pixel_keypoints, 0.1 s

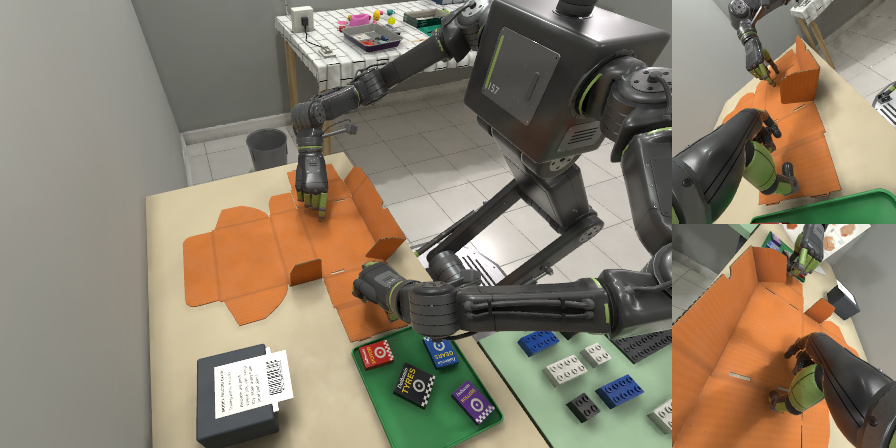R -42 -46 894, -1 69 72, 10 72 -69, 37, tips 16 15 122, 15 89 124, 6 44 74, -10 40 66, -21 39 59. L 83 149 696, -8 58 81, 48 73 -48, 26, tips 16 -19 106, 16 -75 107, 6 -44 75, -10 -40 67, -22 -39 60. Base. Camera 1415, 1 -69 -73

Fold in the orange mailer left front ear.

R482423519482462525485492511t496482500i500503500m500500500r500500501l500500500 L552567502546626500533593504t500501500i500500500m500500500r500500500l500500500 B500500500
